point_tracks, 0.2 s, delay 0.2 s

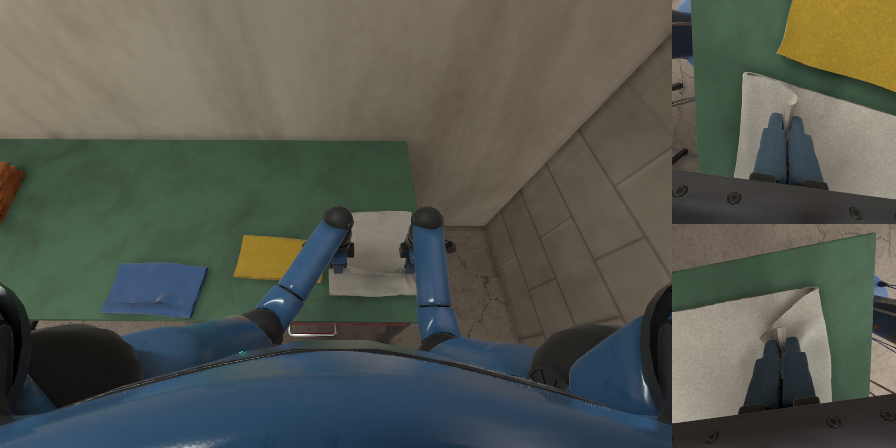R 234 142 862, 0 68 74, -1 74 -68, 7. L 7 141 863, 0 67 74, 1 -74 67, 6. Base. Head 0 60. Camera 1715, 0 -50 -87
0: (417.0, 244.3, 0.774)
1: (407.9, 264.0, 0.872)
2: (409.5, 271.3, 0.853)
10: (337.4, 244.0, 0.775)
11: (337.2, 263.8, 0.872)
12: (337.2, 270.7, 0.855)
base: (0.000, 0.000, 0.000)
head: (-0.001, 1.051)

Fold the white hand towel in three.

0: (412.4, 233.3, 0.824)
1: (405.0, 256.9, 0.912)
2: (406.6, 263.1, 0.891)
10: (337.3, 232.8, 0.825)
11: (337.1, 256.5, 0.913)
12: (337.1, 262.6, 0.892)
